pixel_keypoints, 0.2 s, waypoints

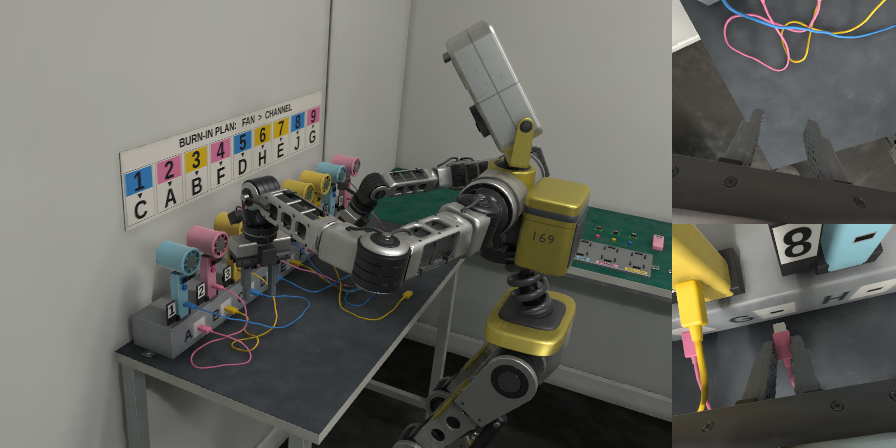R 5 39 1882, -49 69 53, 45 -32 83, 16. L -153 135 1277, -7 92 39, 87 -14 47, 42. Base. Camera 808, 6 -92 -39

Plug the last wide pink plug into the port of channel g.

R520475501498519505500515498 L424517500 B500500500
